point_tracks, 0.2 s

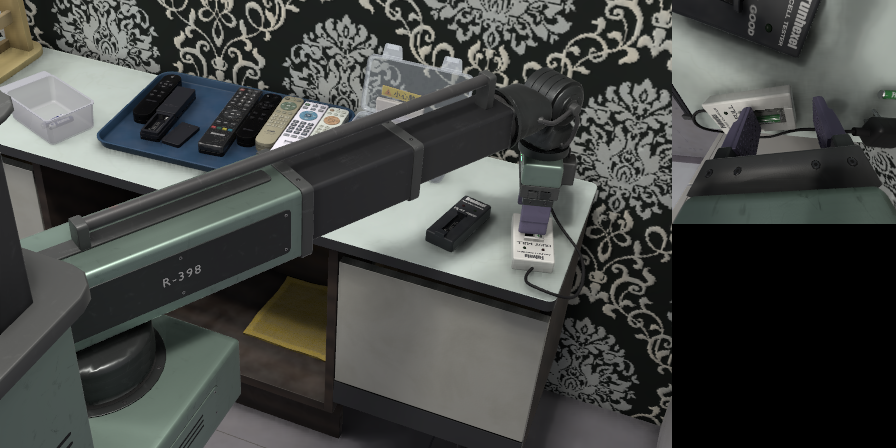R 286 -19 1407, -3 83 56, 14 -55 82, 65. Camera 869, 3 -79 -61
0: (543.9, 137.7, 1.340)
1: (532.2, 226.3, 1.371)
2: (530.7, 194.7, 1.442)

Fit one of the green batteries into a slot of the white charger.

0: (547.2, 124.6, 1.323)
1: (534.9, 214.1, 1.357)
2: (533.4, 181.7, 1.427)
